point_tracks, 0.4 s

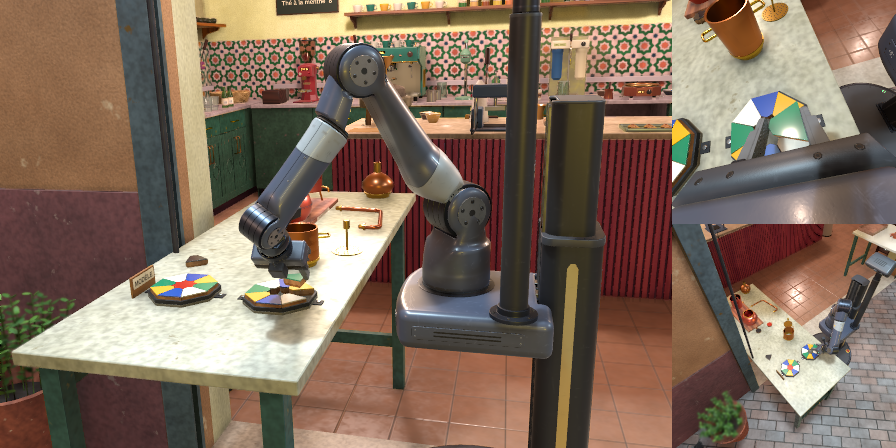R -93 107 1384, 20 46 86, 97 2 -24, 47. Base. Camera 1337, -3 -96 -26
0: (276.7, 248.8, 1.280)
1: (277.6, 271.6, 1.392)
2: (306.9, 272.9, 1.376)
base: (0.000, 0.000, 0.000)

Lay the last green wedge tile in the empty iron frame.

0: (279.7, 253.6, 1.283)
1: (282.6, 273.6, 1.397)
2: (310.2, 275.2, 1.380)
